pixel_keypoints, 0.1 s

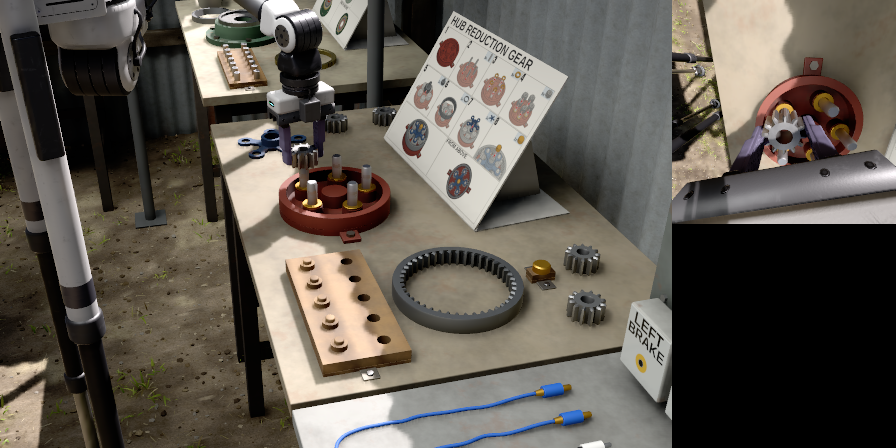R -60 -128 1476, 1 87 50, 87 -25 42, 53. Base. Camera 726, -1 -87 -50

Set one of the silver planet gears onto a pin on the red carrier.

R464315506452413508482401505 B500500500
